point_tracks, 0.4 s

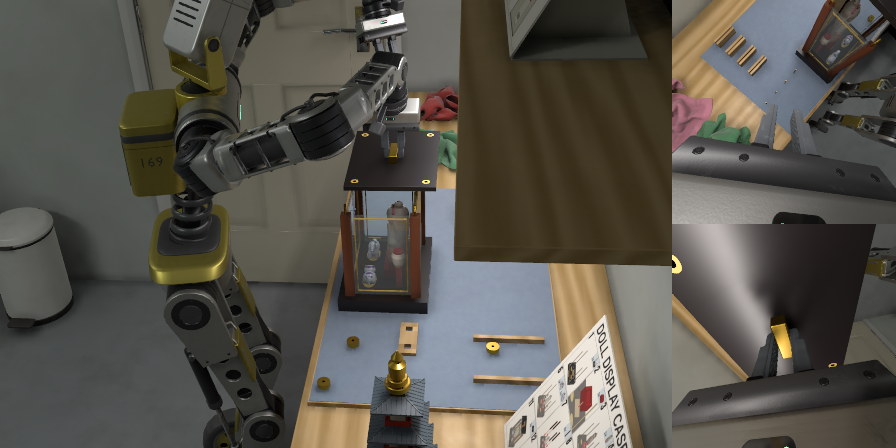R 118 -149 1800, 10 67 73, -99 -2 15, 18. L 131 -372 2110, 24 97 7, -92 25 -29, 20. Base. Camera 1186, -6 -84 -54
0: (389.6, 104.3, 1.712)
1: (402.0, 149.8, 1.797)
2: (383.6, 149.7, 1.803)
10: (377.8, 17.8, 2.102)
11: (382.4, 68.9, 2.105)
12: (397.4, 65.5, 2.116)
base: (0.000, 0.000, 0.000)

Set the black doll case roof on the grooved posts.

0: (379.0, 120.3, 1.737)
1: (387.1, 164.3, 1.824)
2: (377.5, 164.2, 1.827)
10: (377.8, 17.8, 2.101)
11: (382.4, 68.9, 2.104)
12: (397.4, 65.5, 2.116)
